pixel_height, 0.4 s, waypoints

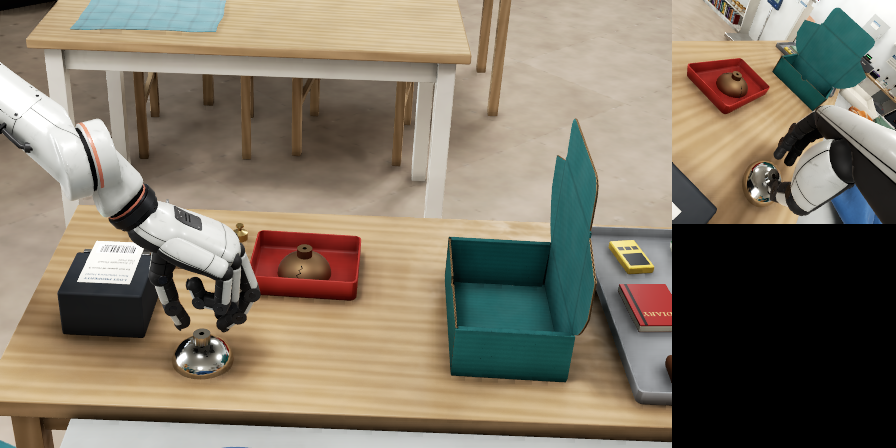R -159 810 1127, 0 100 0, 98 0 18, 34, tips 21 39 176, 34 94 178, 9 94 177, -14 58 94, -30 55 84. Base. Camera 887, 1 51 86, 100 -3 0

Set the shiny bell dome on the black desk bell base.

R200330052500501500501t500500500i500500500m500500500l500500500 B500500500
